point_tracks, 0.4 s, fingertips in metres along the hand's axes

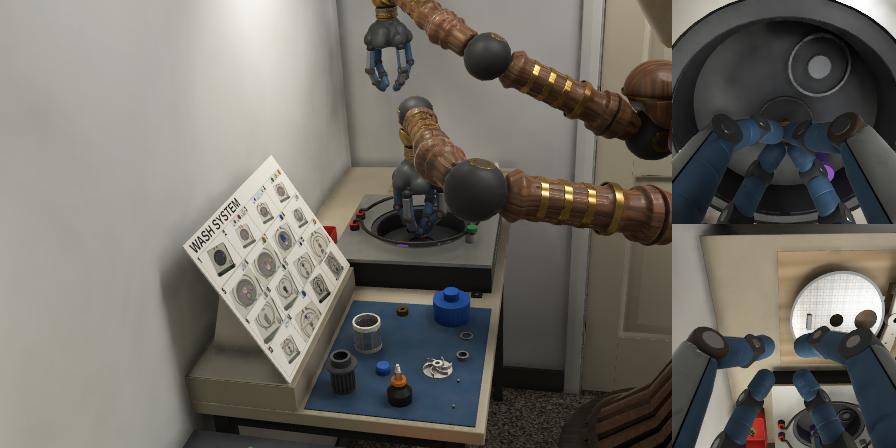R 155 -397 2004, 9 90 42, 48 33 -81, 33, tips 0 -26 179, 27 0 179, 0 26 179, -27 0 179. L 204 8 1709, 9 90 42, 83 16 -53, 6, tips 0 13 176, 13 0 177, -2 -13 176, -16 3 177. Camera 1679, -10 -90 -43
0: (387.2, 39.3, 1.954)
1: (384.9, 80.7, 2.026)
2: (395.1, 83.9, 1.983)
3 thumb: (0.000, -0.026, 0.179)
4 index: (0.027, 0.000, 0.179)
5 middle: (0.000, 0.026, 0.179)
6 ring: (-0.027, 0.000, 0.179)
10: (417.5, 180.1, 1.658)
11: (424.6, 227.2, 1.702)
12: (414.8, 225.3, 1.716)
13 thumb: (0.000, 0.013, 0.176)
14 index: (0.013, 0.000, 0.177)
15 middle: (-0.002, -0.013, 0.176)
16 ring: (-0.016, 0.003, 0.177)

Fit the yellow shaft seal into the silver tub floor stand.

0: (387.3, 39.3, 1.953)
1: (384.9, 80.7, 2.026)
2: (395.1, 83.9, 1.983)
10: (417.5, 183.8, 1.662)
11: (423.4, 230.4, 1.707)
12: (416.0, 229.0, 1.718)
13 thumb: (0.000, -0.002, 0.166)
14 index: (-0.012, 0.000, 0.159)
15 middle: (0.000, 0.012, 0.159)
16 ring: (0.009, 0.000, 0.160)
